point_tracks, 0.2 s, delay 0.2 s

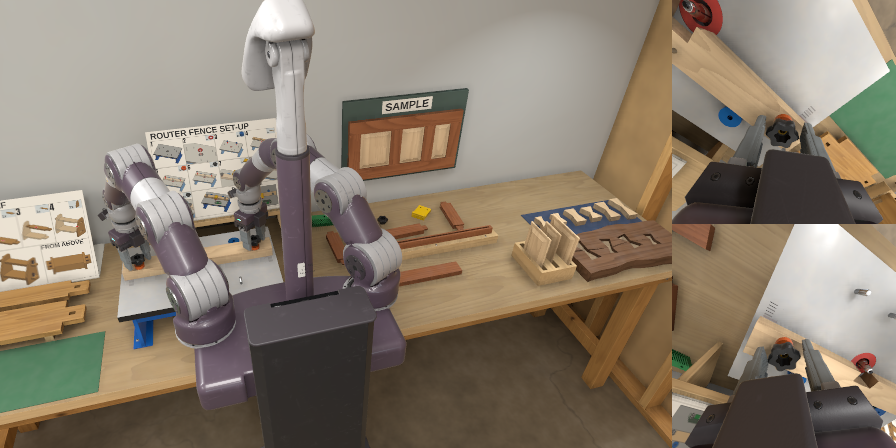R -252 51 1521, -1 80 60, -57 49 -66, 50. L -579 105 1445, -1 80 60, -63 46 -62, 50. Base. Camera 1173, 1 -80 -60
0: (249.5, 207.6, 1.449)
1: (260.7, 233.7, 1.544)
2: (245.1, 245.4, 1.498)
10: (126.6, 226.2, 1.373)
11: (125.8, 265.1, 1.423)
12: (147.0, 252.8, 1.467)
base: (0.000, 0.000, 0.000)

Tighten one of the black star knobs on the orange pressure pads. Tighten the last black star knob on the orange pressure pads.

0: (250.1, 207.3, 1.449)
1: (255.1, 232.4, 1.549)
2: (251.4, 246.7, 1.493)
10: (126.9, 225.8, 1.373)
11: (131.7, 266.5, 1.417)
12: (141.5, 250.6, 1.473)
